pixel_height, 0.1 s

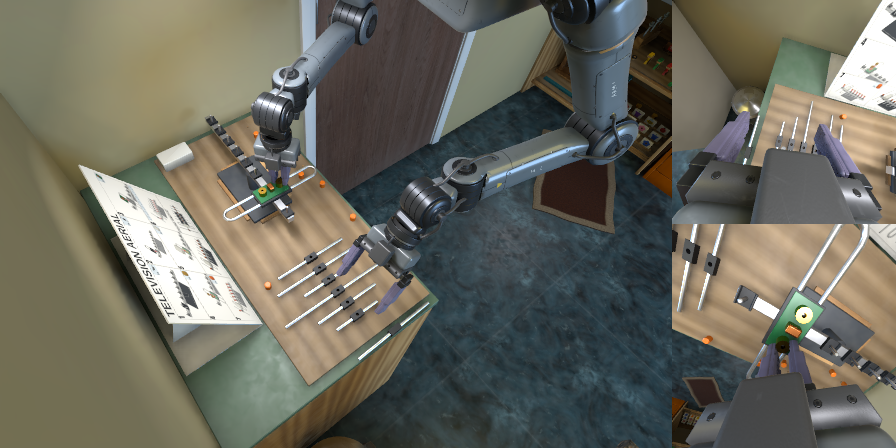R -105 827 660, 0 100 0, -98 0 20, 17. L 81 760 340, -47 76 -44, -68 0 73, 94. Base. Camera 967, 3 84 54, 100 -4 0

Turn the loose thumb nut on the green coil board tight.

R281177140500548500483 L362287207 B500500500
